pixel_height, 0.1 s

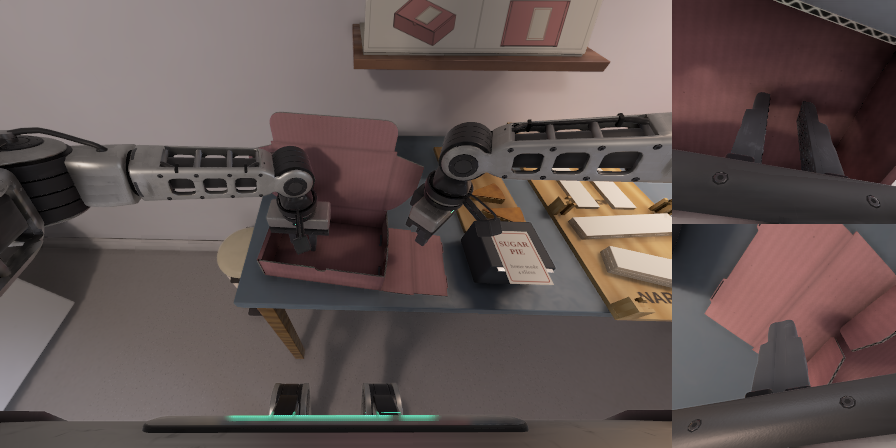R 175 421 281, -1 100 -1, -72 -1 -70, 0. L -68 465 293, 0 100 1, -100 0 6, 25. Base. Head 0 53. Camera 490, 0 80 60, 100 0 0

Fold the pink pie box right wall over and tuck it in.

R428239064500519500501 L305248007499500500500 B500500500
